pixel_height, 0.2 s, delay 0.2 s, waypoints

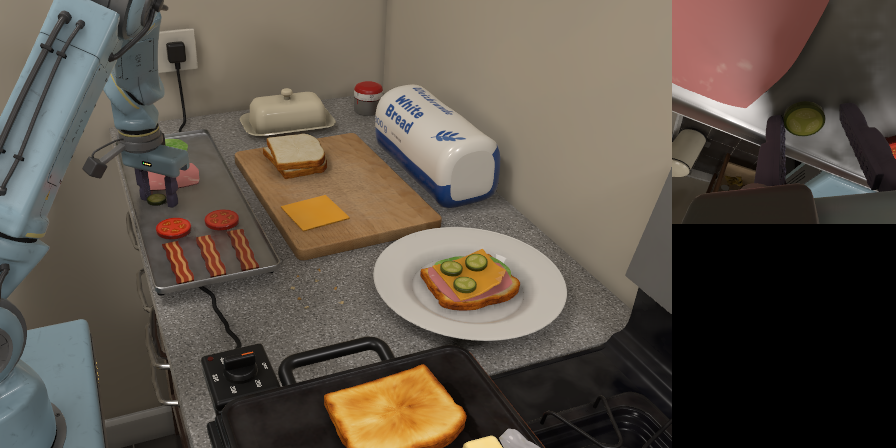R -306 595 1060, 0 100 1, 91 0 -41, 43. Base. Camera 626, 1 52 85, 100 -1 0

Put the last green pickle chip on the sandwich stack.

R147192030500501499485 B500499500
